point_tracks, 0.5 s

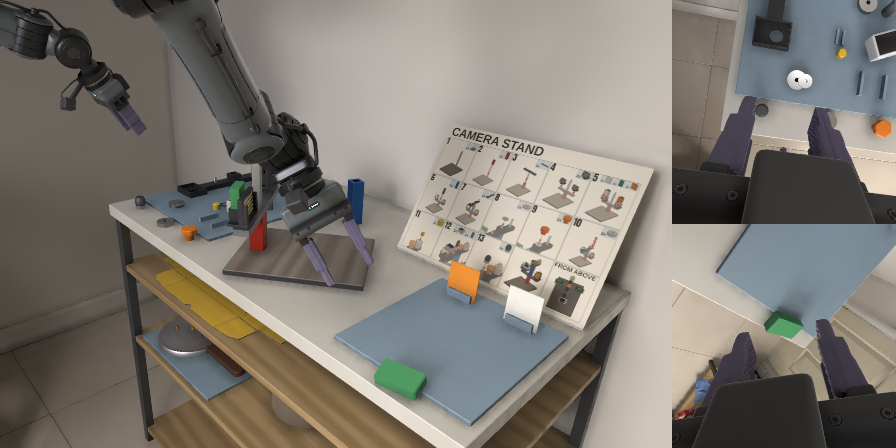R 16 63 792, 47 86 18, 88 -48 2, 55. L -477 -231 1238, 35 65 67, 68 31 -66, 48. Base. Camera 511, 4 -92 -39
0: (307.5, 195.5, 0.771)
1: (324.0, 277.2, 0.792)
2: (367.8, 252.9, 0.793)
10: (99.1, 82.3, 1.157)
11: (138.7, 127.5, 1.216)
12: (126.3, 121.9, 1.260)
base: (0.000, 0.000, 0.000)

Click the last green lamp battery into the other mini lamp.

0: (303.4, 256.2, 0.766)
1: (339.0, 336.7, 0.747)
2: (372.7, 303.1, 0.784)
10: (99.0, 82.2, 1.157)
11: (138.7, 127.4, 1.216)
12: (126.2, 121.9, 1.261)
